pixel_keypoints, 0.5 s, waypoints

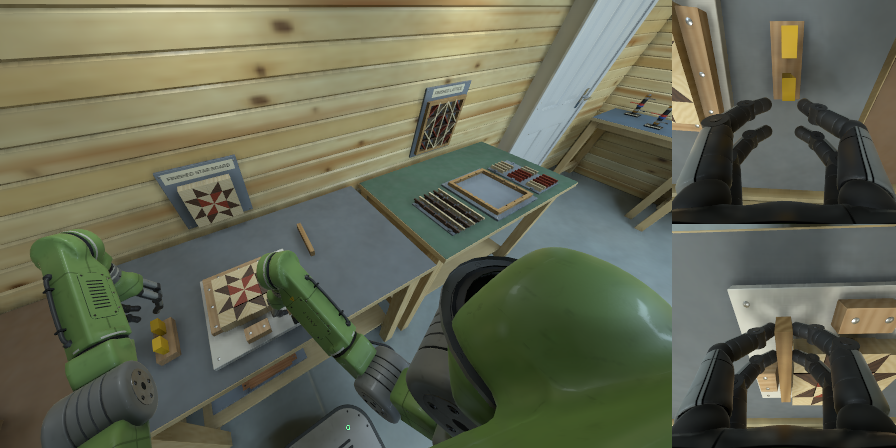R -147 244 686, -10 58 81, -87 35 -36, 13, tips 18 -14 145, 18 15 145, -18 15 146, -18 -14 146. L -526 234 618, 0 71 70, -84 38 -39, 28, tips 18 22 146, 18 -22 146, -18 -22 146, -18 22 146. Base. Camera 723, 0 -71 -70

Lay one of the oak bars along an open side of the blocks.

R450605530455621523450625529t500499500i500501500m500501500r500499500 L281591499298633497322617502t500500500i500500500m500500500r500500500 B501500500
